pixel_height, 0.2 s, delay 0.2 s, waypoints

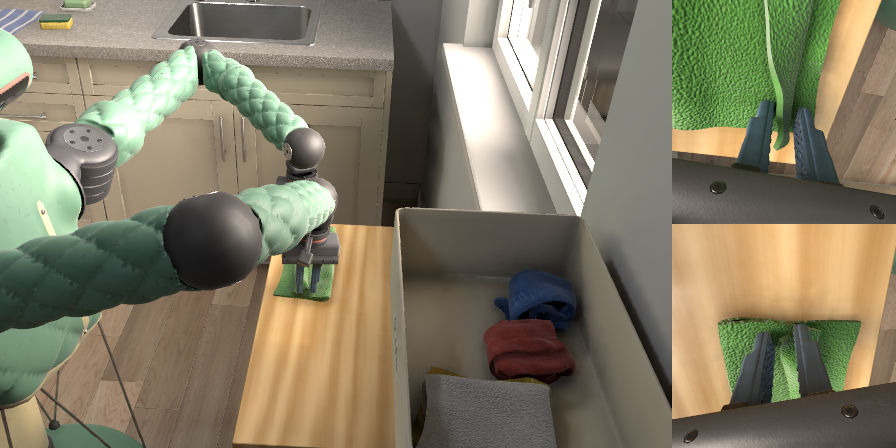R -37 903 1102, -7 100 0, -99 -7 -12, 18. L -65 904 1312, -7 100 0, -100 -7 7, 18. Camera 933, 1 56 83, 100 -3 0

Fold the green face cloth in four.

R303279045500501500518 L292221044500499499518
